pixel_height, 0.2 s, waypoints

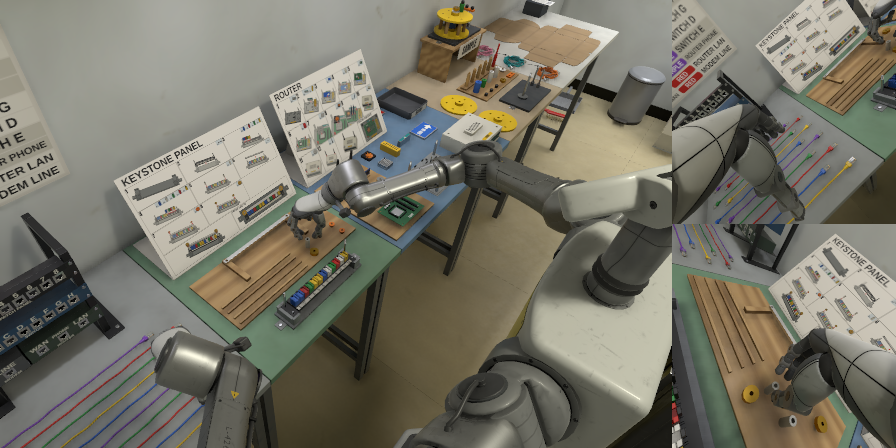R -38 935 892, 1 100 0, -100 1 8, 23, tips 15 31 134, 26 70 135, 7 71 135, -11 44 71. L -235 803 407, 1 100 0, 62 0 -78, 104, tips 9 10 133, 25 -112 135, 6 -113 135, -11 -113 131. Base. Camera 995, 3 71 71, 100 -5 0

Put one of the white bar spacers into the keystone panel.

R307237045500500500490t501505500i500495500m500495500r500500500 L190369191501500501500t500500500i500500500m500500500 B500500500
